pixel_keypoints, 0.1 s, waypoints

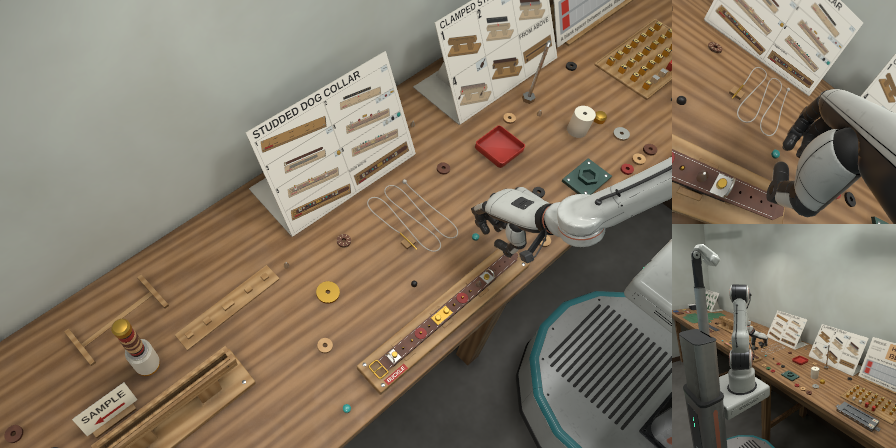R 369 36 1497, -5 50 87, -59 -71 37, 9, tips 25 45 155, 25 89 157, 9 61 105, -14 57 94, -30 55 85. Base. Camera 1361, 0 -53 -85

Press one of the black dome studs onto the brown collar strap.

R679433543669481540660465541t500500500i500500500m500500500r500501500l500500500 B500500500
